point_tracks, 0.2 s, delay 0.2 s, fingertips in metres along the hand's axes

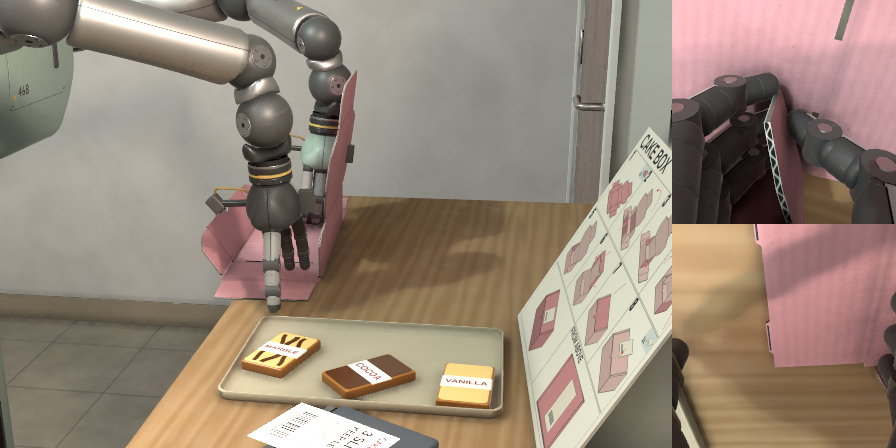R -77 78 1339, 8 94 33, 10 -34 93, 126, tips 0 -72 145, 23 72 147, 0 71 147, -23 71 147. L -35 -16 1668, -11 97 22, -1 -22 97, 0, tips 0 9 143, 23 -12 146, 0 -6 147, -23 1 143. Base. Camera 508, -2 -95 -30
0: (272.2, 198.3, 1.299)
1: (272.6, 299.4, 1.271)
2: (288.4, 258.7, 1.408)
3 thumb: (0.000, -0.072, 0.145)
4 index: (0.023, 0.072, 0.147)
5 middle: (0.000, 0.071, 0.147)
6 ring: (-0.023, 0.071, 0.147)
10: (322.6, 147.2, 1.641)
11: (315.2, 212.7, 1.678)
12: (315.1, 215.1, 1.658)
13 thumb: (0.000, 0.009, 0.143)
14 index: (0.023, -0.012, 0.146)
15 middle: (0.000, -0.006, 0.147)
16 ring: (-0.023, 0.001, 0.143)
base: (0.000, 0.000, 0.000)

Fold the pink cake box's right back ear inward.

0: (324.5, 204.9, 1.283)
1: (327.2, 307.4, 1.255)
2: (337.7, 265.2, 1.392)
3 thumb: (0.000, -0.077, 0.145)
4 index: (0.023, 0.074, 0.147)
5 middle: (0.000, 0.074, 0.147)
6 ring: (-0.023, 0.074, 0.147)
10: (323.9, 154.0, 1.645)
11: (315.0, 218.8, 1.682)
12: (314.9, 221.4, 1.663)
13 thumb: (0.000, 0.001, 0.139)
14 index: (0.023, -0.008, 0.144)
15 middle: (0.000, 0.002, 0.143)
16 ring: (-0.023, 0.003, 0.144)
